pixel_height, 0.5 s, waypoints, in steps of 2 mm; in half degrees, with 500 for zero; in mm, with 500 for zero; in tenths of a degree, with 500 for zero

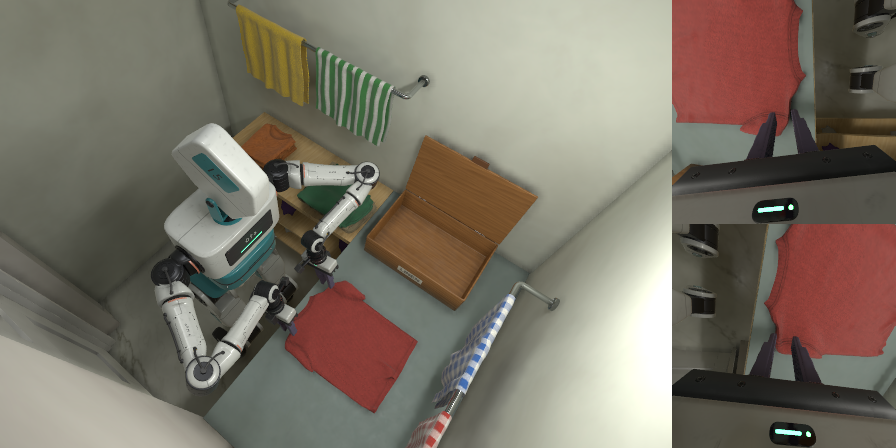R -100 1433 410, 24 96 -18, 82 -30 -49, 28. L 34 1433 592, 22 96 -17, -79 28 55, 28. Base. Camera 2303, 4 86 51, 100 -5 0

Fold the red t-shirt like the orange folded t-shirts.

R293329442488468509503 L326280442500465511503 B500500500
